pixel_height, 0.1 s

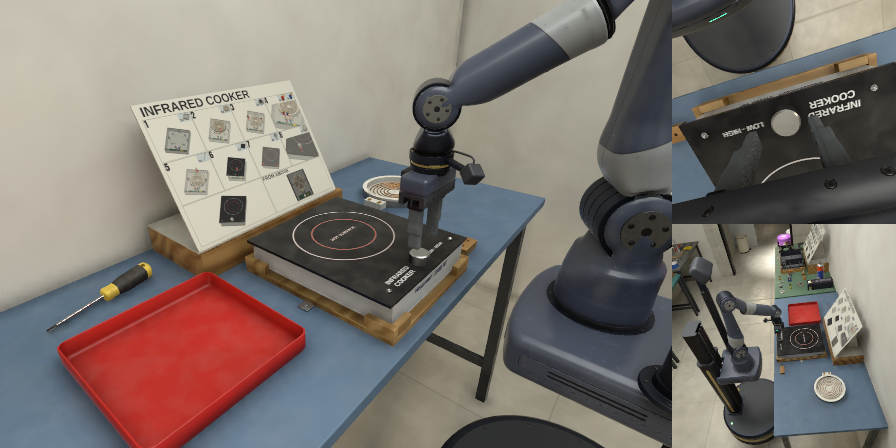R 152 347 644, 0 100 0, -63 0 -78, 52. Base. Camera 466, 0 45 89, 100 0 0

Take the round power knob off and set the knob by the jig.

R422234119 B500500500
